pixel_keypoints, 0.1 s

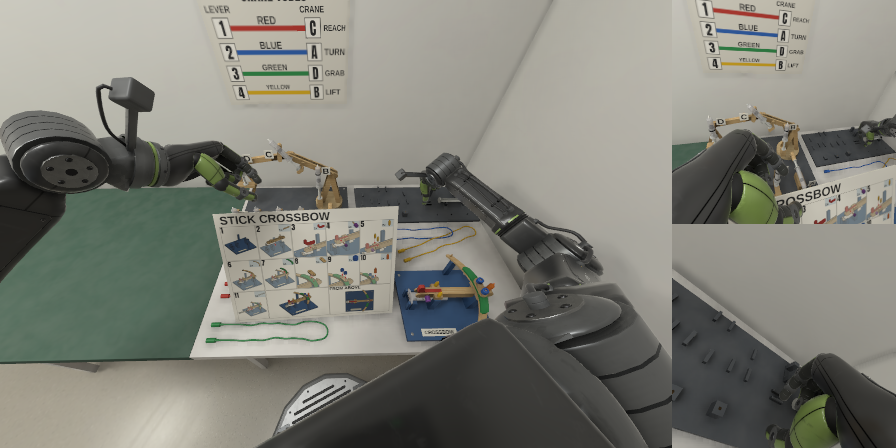R 306 -95 781, 17 63 75, 16 -77 61, 18, tips 15 24 124, 15 70 125, 7 44 74, -10 40 66, -21 40 60. L -153 -69 410, 66 46 59, 7 75 -66, 19, tips 15 -23 124, 15 -71 126, 6 -43 74, -10 -40 66, -21 -39 60. Base. Head -24 49. Camera 627, 0 -66 -75

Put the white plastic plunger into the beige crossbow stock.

R595414539596458534595451526t500500500i500500500m500500500l500500500 L347377500414453500418433500t501500500i500500500m500500500l499500499 B500500500
